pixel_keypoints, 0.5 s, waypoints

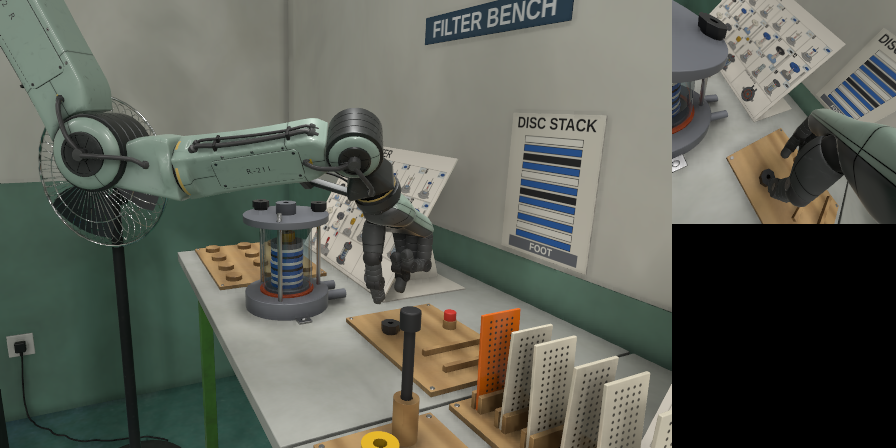R 85 98 799, -2 97 23, 65 -16 74, 22, tips 19 27 149, 20 84 150, 8 52 90, -14 48 80. Base. Camera 353, 1 -97 -23

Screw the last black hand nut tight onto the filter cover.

R556501501547617503560607499t500501501i500500500m500500500r500500500
